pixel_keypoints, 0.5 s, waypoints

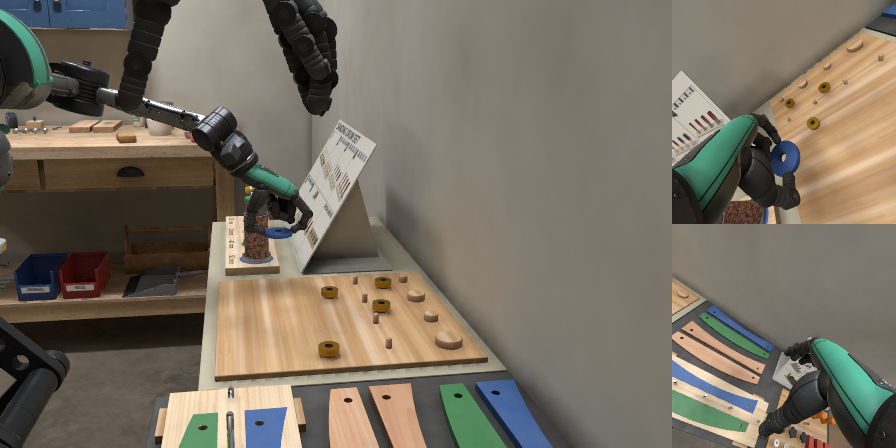R -72 -85 410, -1 96 27, 99 -2 12, 96, tips 15 -12 123, 21 106 124, 4 106 125, -13 107 122, -28 104 102. L -106 22 1164, -1 96 28, -98 5 -21, 29, tips 16 -17 107, 16 -77 107, 6 -45 63, -10 -43 56, -22 -42 51. Base. Camera 445, 1 -96 -27

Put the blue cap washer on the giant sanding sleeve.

R380082500295302500476303500t500500500 L418353609411442608428441604t500494499i501506498m500500500r500500500l500500500 B500500500
